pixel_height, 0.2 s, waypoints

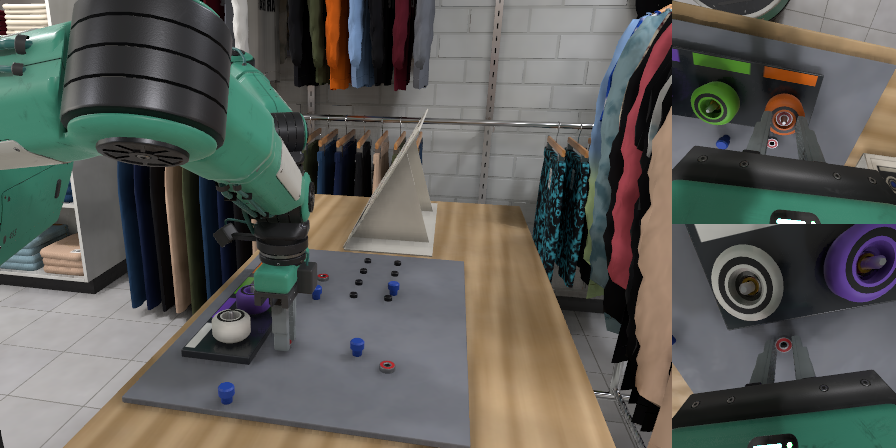R -70 396 707, 0 100 0, 21 0 98, 21. L -92 352 973, 0 100 0, 20 0 98, 30. Base. Camera 421, 0 30 95, 100 -1 0

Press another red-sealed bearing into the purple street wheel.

R284333029500500500479 L285243070500500500505 B500500500
